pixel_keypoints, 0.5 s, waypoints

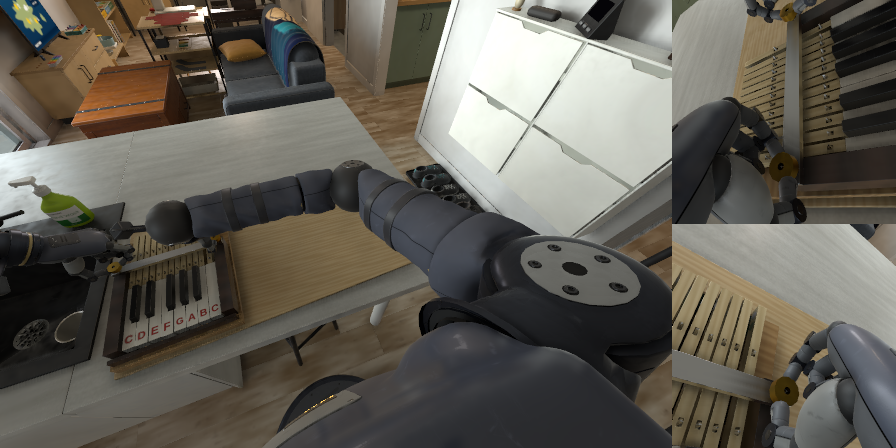R -294 39 618, -1 62 79, -14 -78 61, 10, tips 18 29 106, 18 63 108, 6 45 63, -10 43 56, -22 42 51. L -500 103 568, 0 62 79, -70 56 -44, 10, tips 18 -30 106, 18 -64 108, 7 -45 63, -10 -42 56, -22 -42 51. Base. Camera 1497, 0 -62 -79

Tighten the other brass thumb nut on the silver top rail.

R361474500379531496384513504t500496500i499503500m500499500r500500500l501499500 L239520500273571501291559500t500504500i500497500m500501501r500500500l500500500 B500500500
